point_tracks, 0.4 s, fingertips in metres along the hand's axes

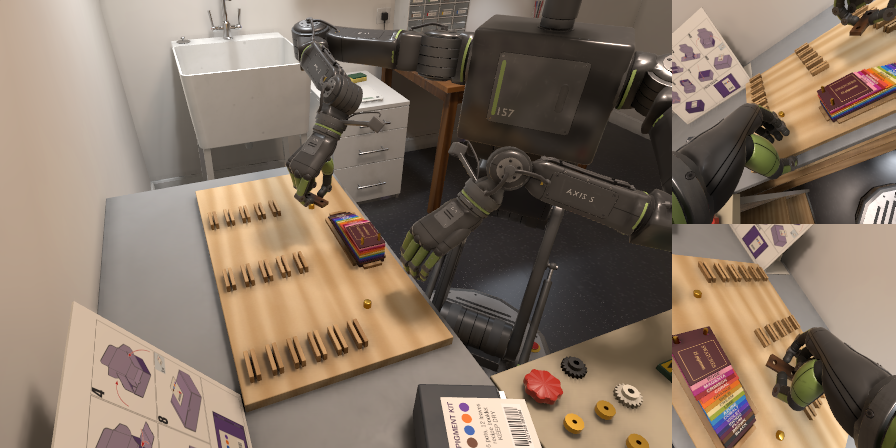R -45 -46 920, 0 81 59, -65 44 -61, 7, tips 18 31 107, 18 62 108, 6 45 63, -10 42 56, -22 41 51. L 161 67 809, -6 72 69, 91 -24 33, 35, tips 15 -22 125, 21 -71 125, 4 -72 126, -12 -73 122, -27 -75 109. Base. Camera 618, 0 -81 -59
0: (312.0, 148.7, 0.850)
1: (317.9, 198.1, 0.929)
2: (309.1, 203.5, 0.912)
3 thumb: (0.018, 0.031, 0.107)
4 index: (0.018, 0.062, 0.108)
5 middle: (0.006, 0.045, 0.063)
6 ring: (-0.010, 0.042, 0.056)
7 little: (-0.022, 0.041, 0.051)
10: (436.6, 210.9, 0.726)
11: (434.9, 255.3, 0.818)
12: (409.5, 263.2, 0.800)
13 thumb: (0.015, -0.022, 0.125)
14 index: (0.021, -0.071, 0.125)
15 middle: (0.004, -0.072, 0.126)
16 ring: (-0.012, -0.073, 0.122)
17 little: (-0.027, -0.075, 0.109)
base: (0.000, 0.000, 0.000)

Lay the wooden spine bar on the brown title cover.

0: (333.5, 155.8, 0.823)
1: (335.3, 206.4, 0.901)
2: (332.7, 211.7, 0.886)
3 thumb: (0.018, 0.035, 0.104)
4 index: (0.019, 0.055, 0.104)
7 little: (-0.021, 0.041, 0.051)
10: (436.4, 211.0, 0.726)
11: (434.8, 255.3, 0.818)
12: (409.3, 263.3, 0.800)
13 thumb: (0.015, -0.021, 0.125)
14 index: (0.021, -0.072, 0.126)
